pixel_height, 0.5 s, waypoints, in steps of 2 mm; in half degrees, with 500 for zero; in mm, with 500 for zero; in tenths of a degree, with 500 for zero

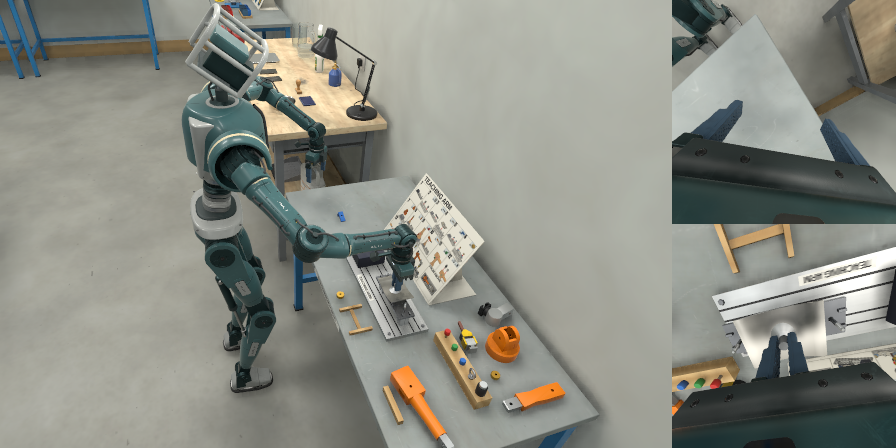R 250 1079 1049, 2 100 0, -30 0 95, 12. L -37 1092 1734, 1 100 0, 49 0 87, 110. Base. Camera 1956, 3 62 78, 100 -5 0

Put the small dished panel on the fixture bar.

R396286434500499502488 L315173432500499500500 B500500500
